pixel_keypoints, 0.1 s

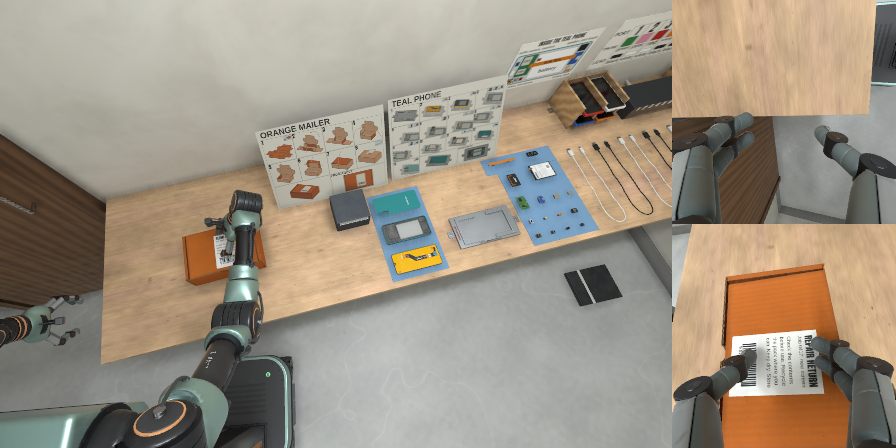R -366 60 1062, -52 49 70, -22 -87 44, 60, tips 0 -38 146, 12 37 147, -12 42 147. L -751 266 944, 9 10 99, 10 99 -11, 66, tips 0 42 145, 12 -41 147, -12 -41 147. Base. Camera 1094, -3 -39 -92

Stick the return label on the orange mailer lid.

R397497489387547483385503495t500489500i500511500m500522497 L198648501240661500239611501t500500500i500500500m500500500 B500500500
